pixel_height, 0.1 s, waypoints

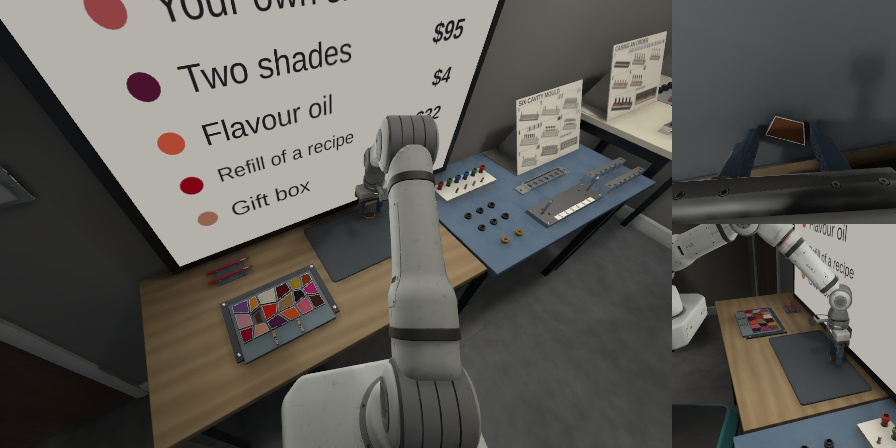R 124 745 731, 0 100 0, -94 0 -35, 56. Base. Camera 774, 0 74 67, 100 0 0

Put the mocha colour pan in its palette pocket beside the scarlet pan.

R369211025499499500500 B500500500
